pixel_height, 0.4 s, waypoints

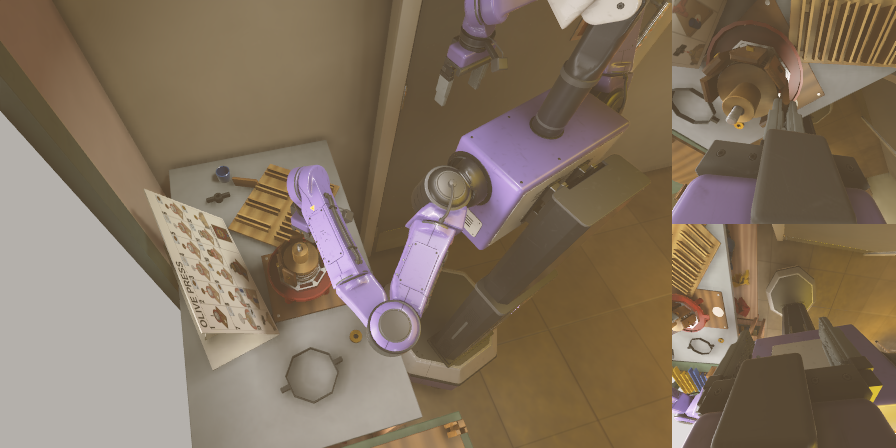R 296 653 761, 0 100 0, 83 0 55, 94. L -44 906 517, 0 100 0, 49 0 87, 8. Base. Camera 1085, 2 86 52, 100 -2 0

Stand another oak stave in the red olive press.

R457089432 L311238158500500500493 B500500500
